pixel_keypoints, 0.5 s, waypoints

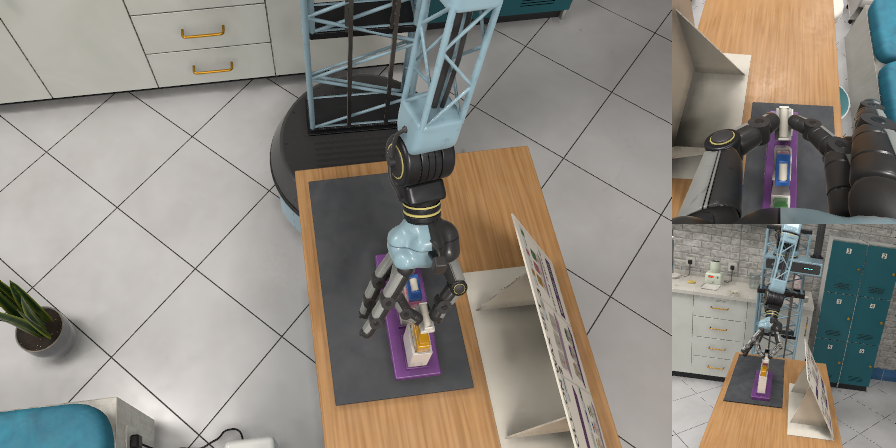R 152 148 1057, 9 91 41, -99 12 -5, 10, tips 0 -18 176, 30 105 172, 0 15 178, -30 100 174. Camera 1229, -1 -45 -89

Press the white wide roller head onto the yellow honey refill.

R586551509593643507582646508t500504499i500503498m500494498r500495502
